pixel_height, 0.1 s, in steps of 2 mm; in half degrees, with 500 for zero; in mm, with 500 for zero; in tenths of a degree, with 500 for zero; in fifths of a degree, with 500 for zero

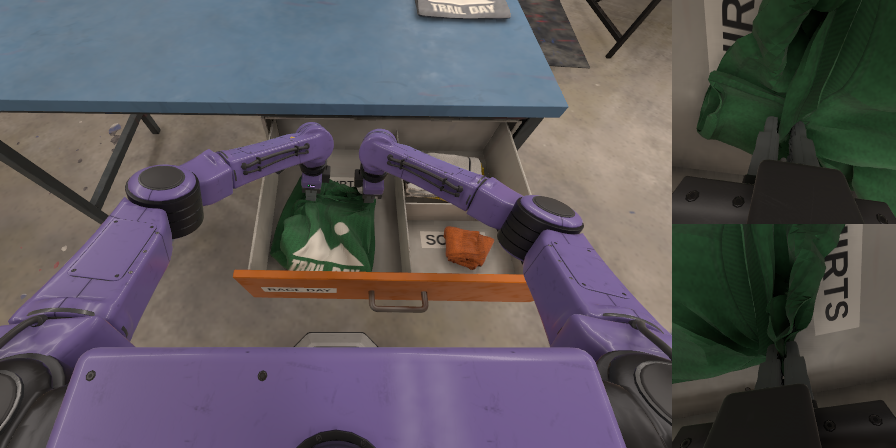R 92 710 449, 0 100 5, 2 -5 100, 7. L -71 716 463, -10 99 -1, -2 -1 -100, 15. Base. Head 0 63. Camera 1345, 0 89 45, 100 0 0

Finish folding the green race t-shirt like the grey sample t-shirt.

R367196317500500499499 L310190316505500500517 B500500500
